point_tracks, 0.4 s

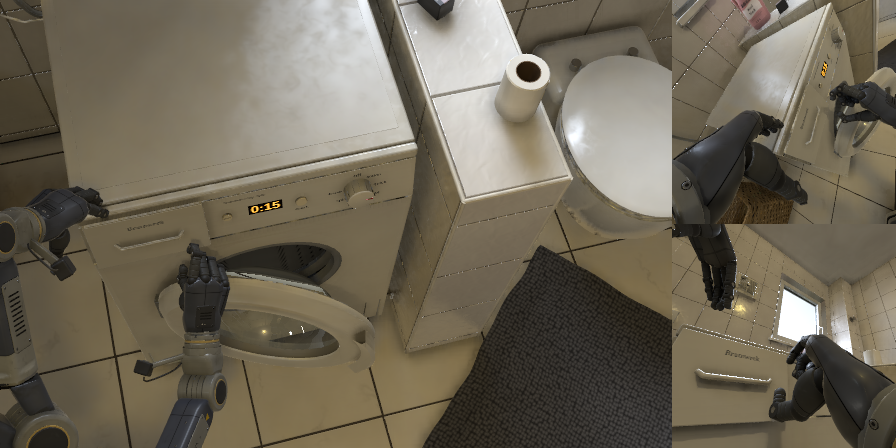R -259 52 1571, -27 -79 55, 33 -61 -71, 25, tips 17 19 106, 16 75 107, 6 43 75, -10 40 66, -22 39 59. L -408 24 1441, -4 41 91, -51 78 -38, 96, tips 15 12 123, 21 -106 124, 4 -106 125, -13 -107 122, -28 -104 102. Camera 2242, 4 -41 -91
0: (198.7, 311.7, 1.505)
1: (182.7, 260.9, 1.587)
2: (188.4, 245.5, 1.555)
3: (0.017, 0.019, 0.106)
4: (0.016, 0.075, 0.107)
5: (0.006, 0.043, 0.075)
6: (-0.010, 0.040, 0.066)
7: (-0.022, 0.039, 0.059)
10: (59.9, 205.2, 1.332)
11: (54.8, 266.9, 1.419)
12: (99.7, 209.7, 1.463)
13: (0.015, 0.012, 0.123)
14: (0.021, -0.106, 0.124)
15: (0.004, -0.106, 0.125)
16: (-0.013, -0.107, 0.122)
17: (-0.028, -0.104, 0.102)

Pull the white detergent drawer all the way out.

0: (164.0, 309.5, 1.507)
1: (155.4, 257.5, 1.590)
2: (152.2, 245.2, 1.560)
3: (0.016, 0.023, 0.106)
4: (0.018, 0.067, 0.107)
7: (-0.021, 0.039, 0.059)
10: (59.8, 205.3, 1.332)
11: (54.8, 267.0, 1.419)
12: (99.7, 209.8, 1.463)
